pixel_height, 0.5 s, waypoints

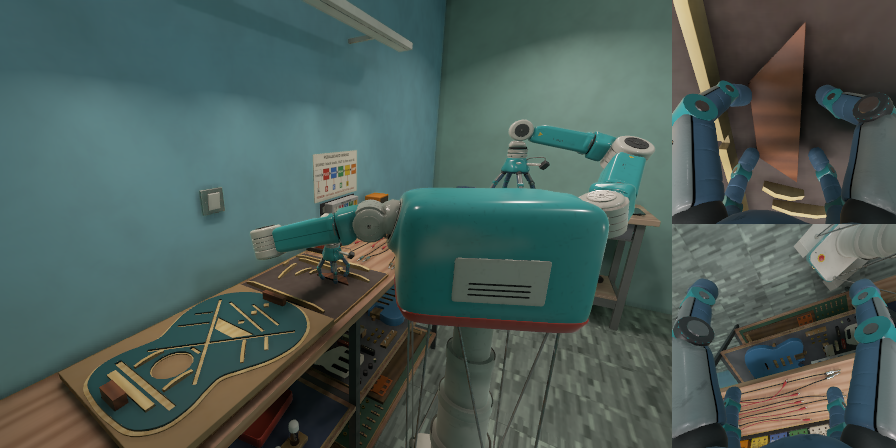R 610 210 1063, 0 100 0, -99 0 14, 126, tips 0 -73 123, 72 0 123, 0 72 123, -72 0 123. L -16 527 1099, 3 100 4, 13 3 -99, 72, tips 0 43 123, 43 0 123, 0 -43 123, -43 0 123. Base. Camera 556, 0 28 96, 100 2 0

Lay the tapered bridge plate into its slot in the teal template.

R510193346 L332275029500500500501t500500500i500500500m500500500r500500500 B500500500
